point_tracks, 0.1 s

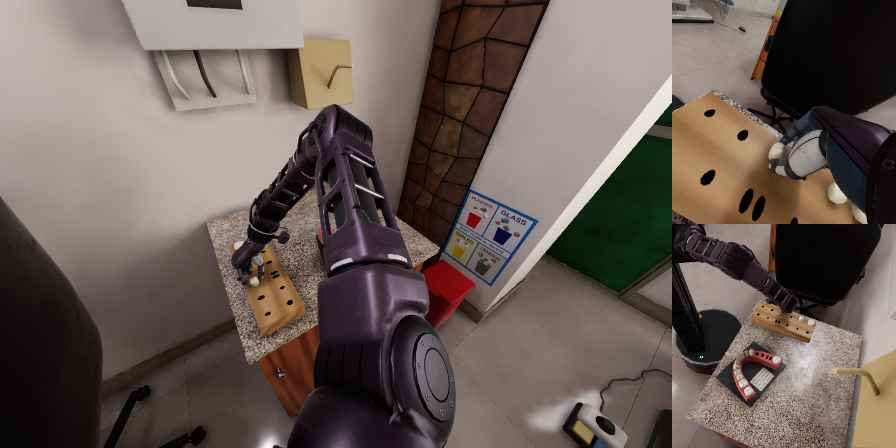R -217 146 590, 8 85 52, -85 33 -41, 10, tips 13 24 105, 13 56 106, 6 37 62, -9 34 55, -18 33 50. Base. Head -69 39. Camera 543, 0 -78 -63
0: (238.5, 241.7, 0.527)
1: (258.2, 276.0, 0.596)
2: (246.7, 281.0, 0.583)
3: (0.013, 0.024, 0.105)
4: (0.013, 0.056, 0.106)
5: (0.006, 0.037, 0.062)
6: (-0.009, 0.034, 0.055)
7: (-0.018, 0.033, 0.050)
base: (0.000, 0.000, 0.000)
head: (-1.197, 0.679)

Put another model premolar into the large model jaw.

0: (238.4, 241.8, 0.527)
1: (256.2, 276.9, 0.594)
2: (248.6, 280.2, 0.586)
3: (0.013, 0.030, 0.103)
4: (0.014, 0.049, 0.104)
5: (0.005, 0.037, 0.061)
6: (-0.009, 0.034, 0.054)
7: (-0.018, 0.033, 0.049)
base: (0.000, 0.000, 0.001)
